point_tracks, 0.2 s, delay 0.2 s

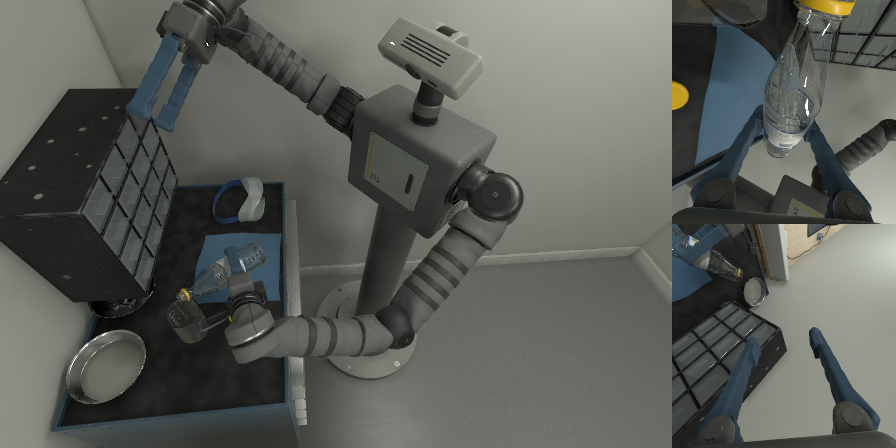R -291 -175 542, -45 89 3, 11 8 -99, 79. L -239 96 801, -38 -40 83, -7 -89 -46, 53. Camera 799, 5 -64 -77
0: (186.3, 45.8, 0.538)
1: (165.5, 120.4, 0.591)
2: (139.1, 105.7, 0.493)
10: (241.6, 292.3, 0.701)
11: (230.8, 250.3, 0.784)
12: (237.2, 275.9, 0.818)

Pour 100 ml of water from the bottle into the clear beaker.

0: (186.3, 45.8, 0.538)
1: (165.6, 120.3, 0.591)
2: (139.2, 105.7, 0.493)
10: (241.7, 294.3, 0.705)
11: (231.1, 251.8, 0.787)
12: (238.5, 275.2, 0.821)
